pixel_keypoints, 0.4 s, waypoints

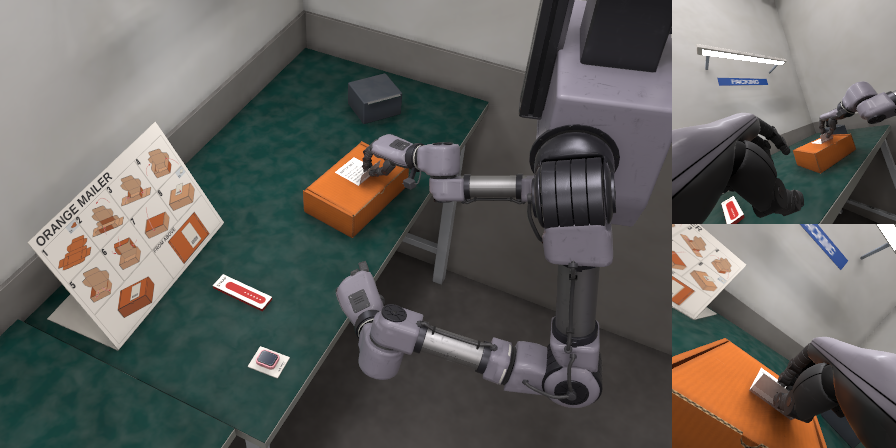R 85 -131 1864, -37 42 83, -69 -72 6, 0, tips 15 41 124, 21 54 125, 5 54 124, -12 43 56, -28 40 51. L 65 124 1544, 7 -3 100, 42 91 -1, 32, tips 15 -14 125, 23 -79 126, 5 -44 75, -11 -40 66, -27 -37 59. Base. Camera 2112, 0 -70 -71

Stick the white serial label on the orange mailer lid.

R554383503536426503529414503t500495500i500504500m500504500r500500500l500500500 L529600500537609500524570500i500500500m500500500r500500500l500500500 B500500500
